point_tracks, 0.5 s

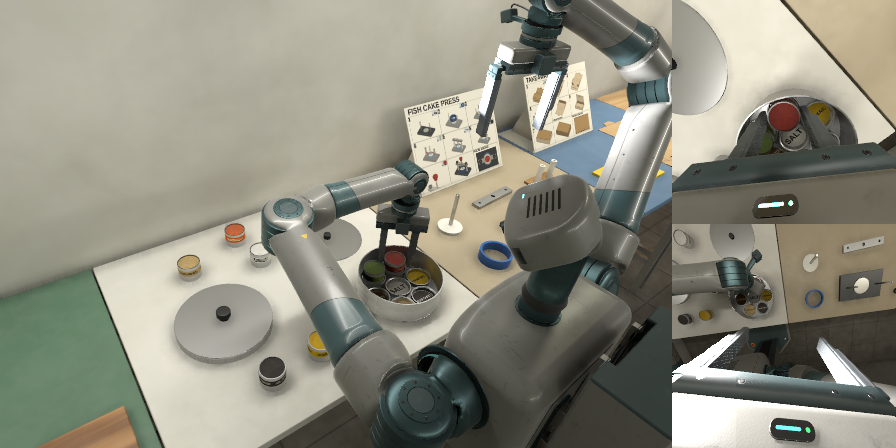R 362 -202 957, -5 79 61, 95 -15 28, 128. L 159 96 1252, -6 79 61, 99 10 -4, 63. Camera 882, 5 -79 -61
0: (528.0, 67.2, 0.884)
1: (479.2, 128.4, 0.937)
2: (539.7, 121.8, 0.978)
10: (400.2, 223.6, 1.178)
11: (409.3, 260.2, 1.250)
12: (378.7, 257.0, 1.253)

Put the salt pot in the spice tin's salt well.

0: (528.1, 67.3, 0.883)
1: (479.3, 128.5, 0.937)
2: (539.8, 121.7, 0.978)
10: (394.4, 205.2, 1.145)
11: (404.0, 243.6, 1.218)
12: (372.6, 241.1, 1.219)
